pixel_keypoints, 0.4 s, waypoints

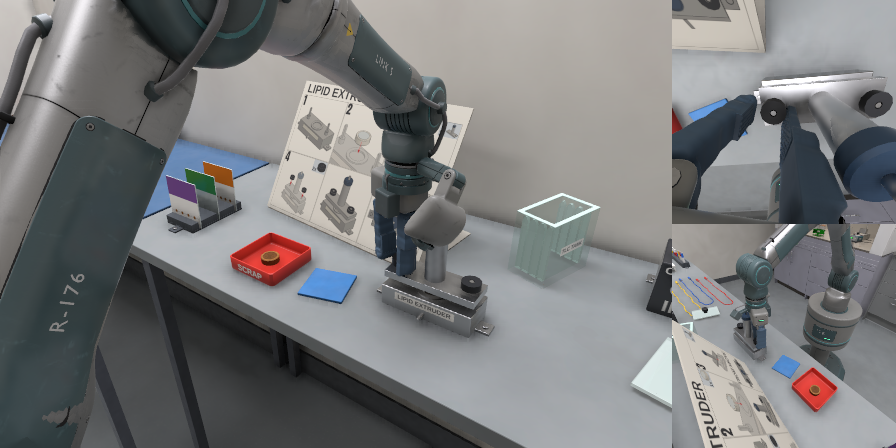R 106 63 717, 4 88 47, 52 39 -76, 35. Camera 473, -4 -88 -47

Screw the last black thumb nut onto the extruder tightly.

R564449514558543506565562520
